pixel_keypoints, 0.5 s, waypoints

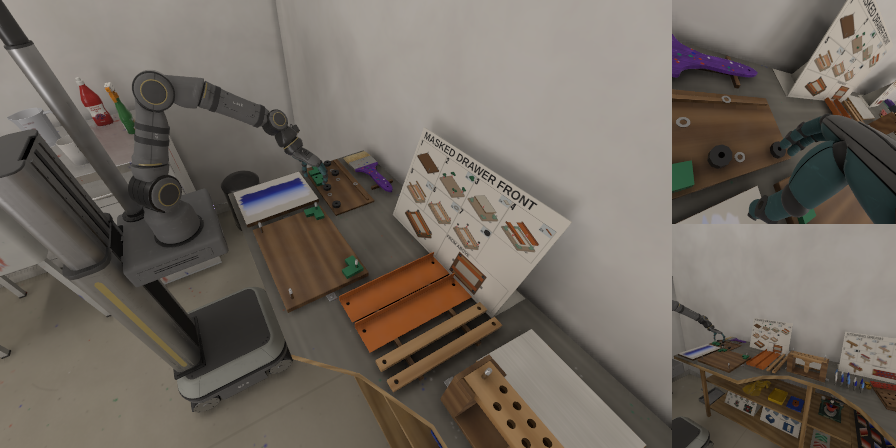R -70 -158 1023, 9 65 75, 87 32 -38, 63, tips 13 2 104, 18 77 105, 3 77 106. Base. Camera 703, -5 -71 -71

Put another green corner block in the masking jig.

R474359575465407548490403584t500500500i500501500m500500500
